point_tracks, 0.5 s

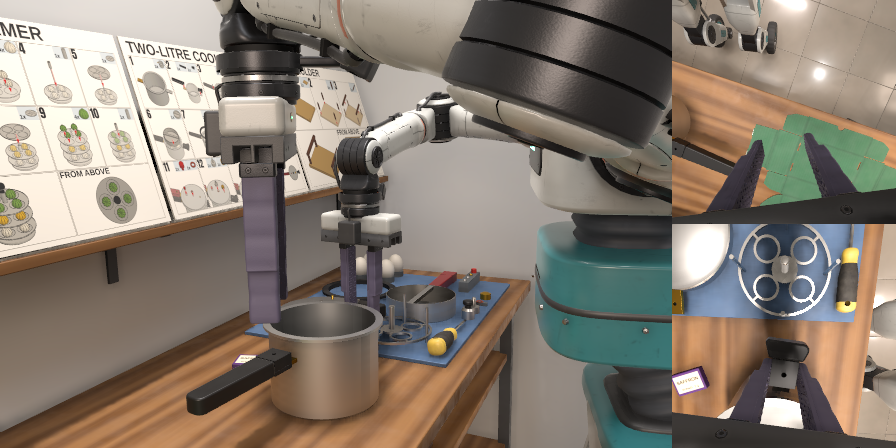R 44 146 991, 2 99 16, 84 7 -54, 33. L -57 62 508, 2 99 16, 0 16 -99, 55. Base. Camera 412, -3 -99 -16
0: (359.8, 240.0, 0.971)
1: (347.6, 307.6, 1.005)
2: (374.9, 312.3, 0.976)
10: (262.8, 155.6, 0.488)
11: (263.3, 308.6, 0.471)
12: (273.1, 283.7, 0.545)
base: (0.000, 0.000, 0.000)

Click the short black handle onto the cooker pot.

0: (359.8, 238.4, 0.971)
1: (356.0, 307.5, 0.996)
2: (366.2, 309.3, 0.985)
10: (263.2, 155.3, 0.488)
11: (263.7, 308.2, 0.471)
12: (273.4, 283.3, 0.545)
